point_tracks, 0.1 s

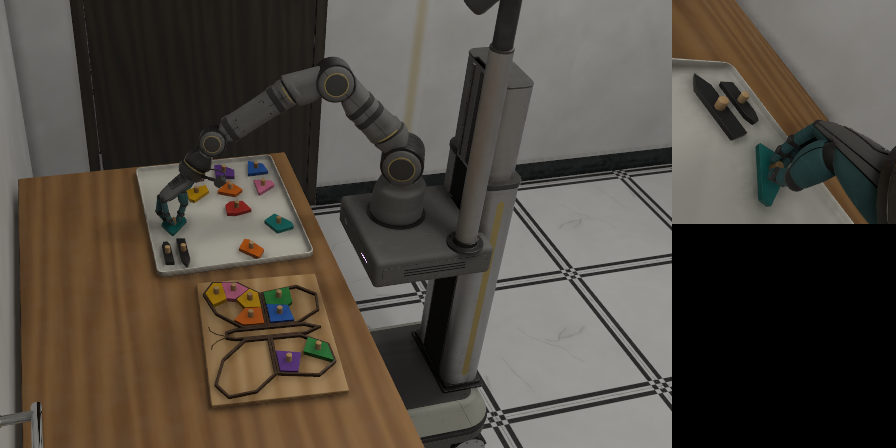R -386 -12 2063, -6 81 59, -90 21 -38, 5, tips 13 29 105, 20 45 106, 5 48 105. Base. Camera 2053, 6 -81 -59
0: (170.3, 175.6, 1.993)
1: (177.8, 216.9, 2.068)
2: (167.6, 219.0, 2.059)
3: (0.013, 0.029, 0.105)
4: (0.020, 0.045, 0.106)
5: (0.005, 0.048, 0.105)
base: (0.000, 0.000, 0.000)

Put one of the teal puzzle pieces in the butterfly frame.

0: (170.4, 174.5, 1.992)
1: (176.8, 216.0, 2.066)
2: (168.6, 217.7, 2.059)
3: (0.014, 0.034, 0.103)
4: (0.019, 0.043, 0.105)
5: (0.005, 0.046, 0.104)
